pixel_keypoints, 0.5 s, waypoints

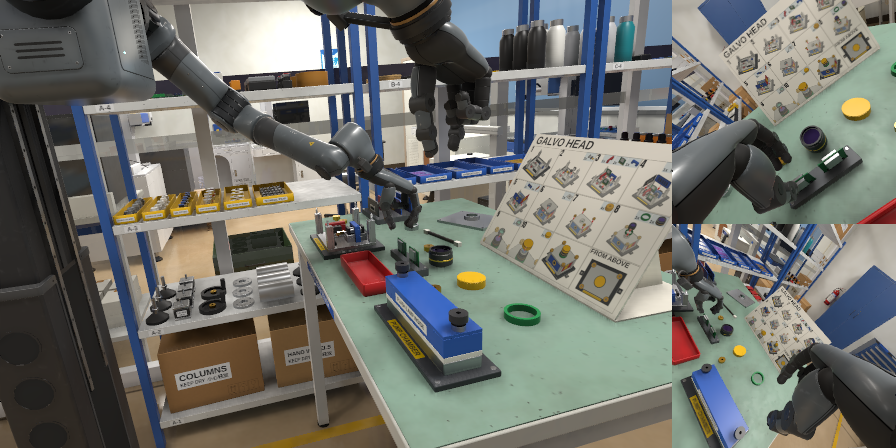R 138 -104 523, 8 96 27, 80 -22 56, 23, tips 17 19 124, 26 73 125, 6 44 75, -13 40 67. L 152 -4 979, 8 96 26, -97 14 -20, 25, tips 17 -26 123, 25 -67 124, 6 -68 124, -13 -40 67. Base. Camera 377, -8 -96 -28

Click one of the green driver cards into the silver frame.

R608221500598378503618373498t500500500i500500500m500500499r500500500 L561447517553523517574518518t500501500i500500500m500499500r500500500 B500500500
